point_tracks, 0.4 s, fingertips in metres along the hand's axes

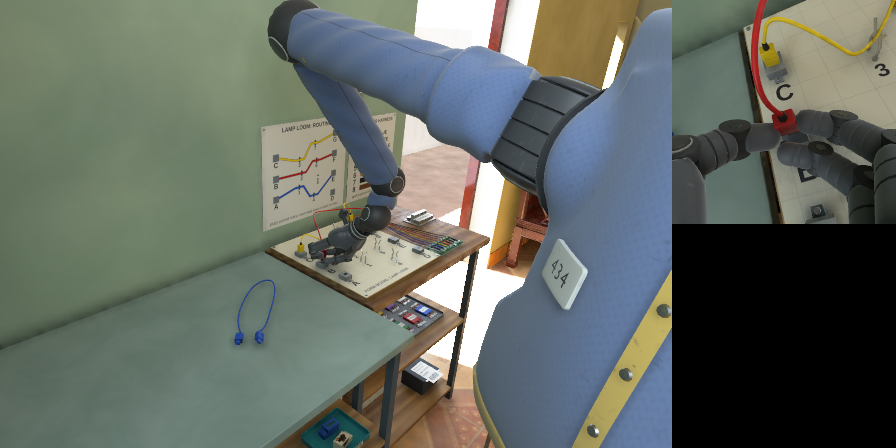R -40 99 1364, -54 45 71, 82 11 56, 4, tips 0 -15 159, 15 19 160, -15 5 158. Base. Camera 684, 5 -92 -40
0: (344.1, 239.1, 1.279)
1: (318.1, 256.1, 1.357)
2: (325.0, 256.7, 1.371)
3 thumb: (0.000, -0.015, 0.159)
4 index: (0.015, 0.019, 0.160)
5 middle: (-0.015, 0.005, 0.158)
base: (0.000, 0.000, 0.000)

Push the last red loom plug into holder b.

0: (344.1, 240.2, 1.282)
1: (318.8, 257.2, 1.361)
2: (324.4, 257.6, 1.372)
3 thumb: (0.000, -0.011, 0.157)
4 index: (0.015, 0.011, 0.157)
